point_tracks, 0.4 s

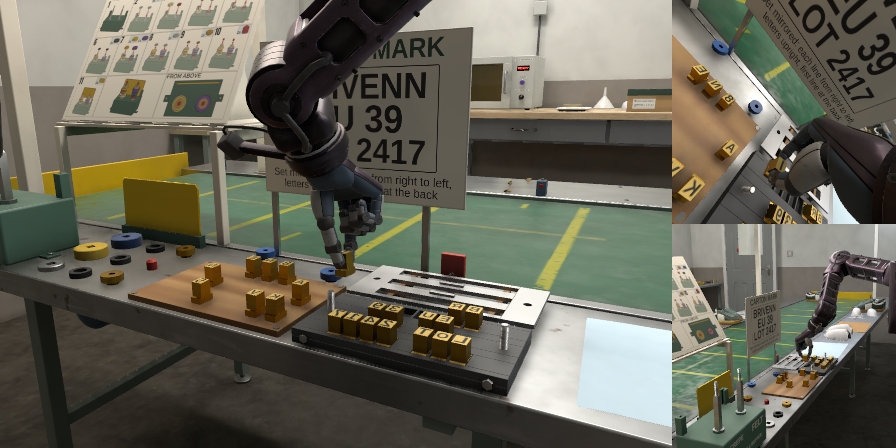R 10 34 594, 11 99 11, 50 -15 85, 5, tips 13 26 104, 13 50 105, 6 37 55, -8 34 50, -18 33 45. Base. Camera 242, -1 -97 -24
0: (332.1, 145.0, 0.580)
1: (338.2, 255.8, 0.583)
2: (349.2, 251.3, 0.604)
3: (0.013, 0.026, 0.104)
4: (0.013, 0.050, 0.105)
5: (0.006, 0.037, 0.055)
6: (-0.008, 0.034, 0.050)
7: (-0.018, 0.033, 0.045)
base: (0.000, 0.000, 0.000)

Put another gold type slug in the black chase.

0: (399.4, 151.7, 0.556)
1: (415.7, 266.7, 0.549)
2: (422.8, 263.5, 0.566)
3: (0.014, 0.033, 0.102)
4: (0.014, 0.043, 0.103)
5: (0.006, 0.037, 0.056)
6: (-0.009, 0.034, 0.050)
7: (-0.017, 0.033, 0.045)
